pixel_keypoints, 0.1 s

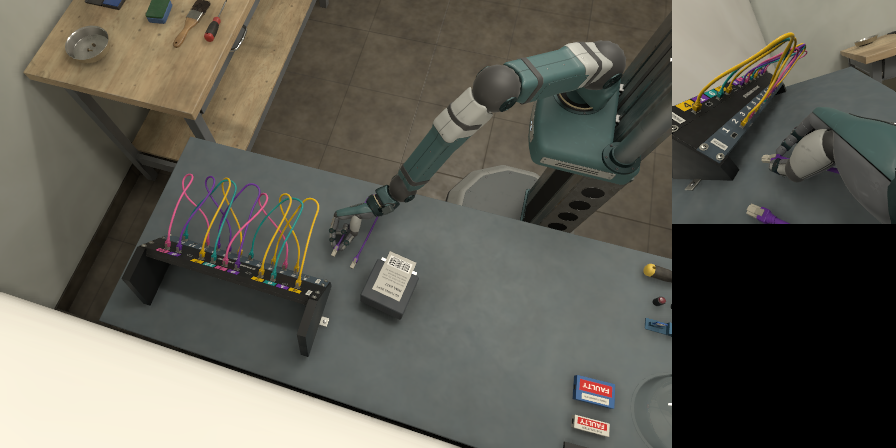R 5 56 1286, -33 93 15, -91 -36 20, 2, tips 15 35 124, 16 58 126, 6 45 63. Base. Camera 2090, -5 -38 -93

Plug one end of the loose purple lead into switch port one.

R502471472493534486488532485t501511497i502490497m500500500 B500500500
